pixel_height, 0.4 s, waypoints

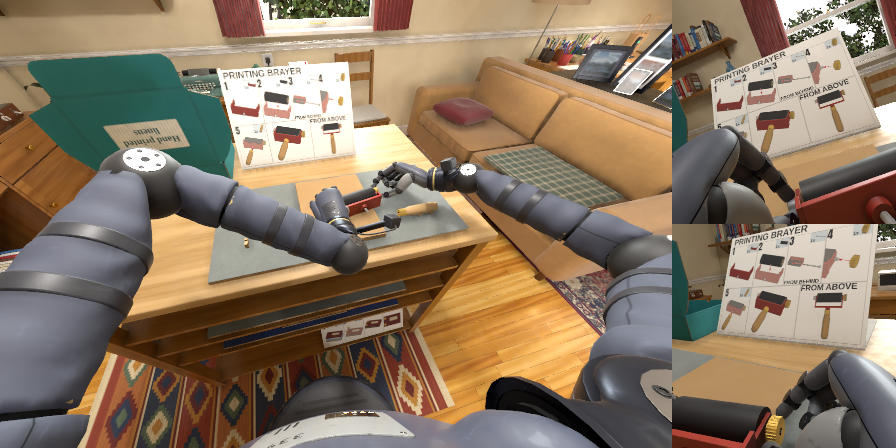R 120 412 497, -76 64 -13, -38 -27 88, 10, tips 15 29 124, 16 66 125, 6 43 74, -10 40 65, -21 39 59. L 1 410 435, 5 73 68, 41 61 -68, 1, tips 15 -36 124, 16 -59 125, 7 -45 65, -10 -42 58, -22 -41 52. Head -8 49. Camera 465, 0 75 67, 100 0 0

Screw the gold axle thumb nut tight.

R377189051430501467490t501516495i501485495m500500495r500500495l501501496 L336204052499500500499t502491497i502513495m500500500r500500500l500500500
